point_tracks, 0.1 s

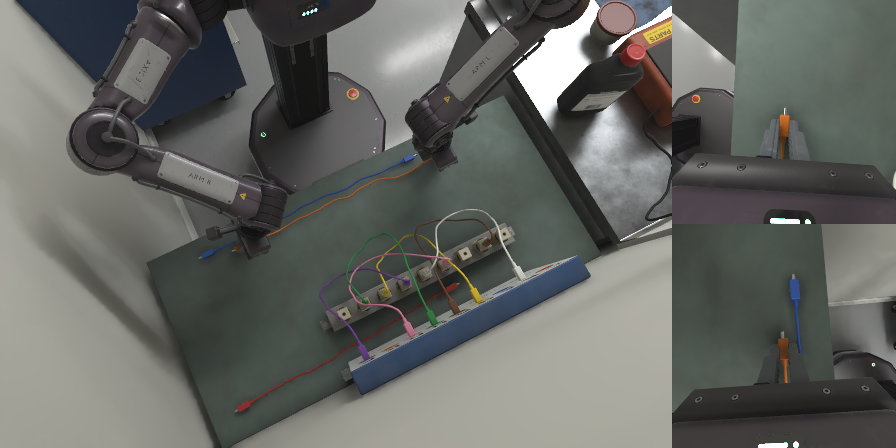R -220 50 1134, -33 36 87, -44 -88 19, 12. L 256 -172 1181, 28 8 96, 43 88 -20, 12. Base. Camera 1143, 0 -22 -98
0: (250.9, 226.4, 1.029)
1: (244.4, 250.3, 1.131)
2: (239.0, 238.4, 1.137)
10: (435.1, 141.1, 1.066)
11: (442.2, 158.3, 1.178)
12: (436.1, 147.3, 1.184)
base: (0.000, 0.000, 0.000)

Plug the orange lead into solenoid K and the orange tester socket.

0: (249.8, 222.1, 0.995)
1: (242.7, 245.4, 1.097)
2: (238.8, 237.8, 1.101)
10: (434.0, 136.9, 1.031)
11: (439.3, 153.9, 1.144)
12: (435.2, 146.8, 1.149)
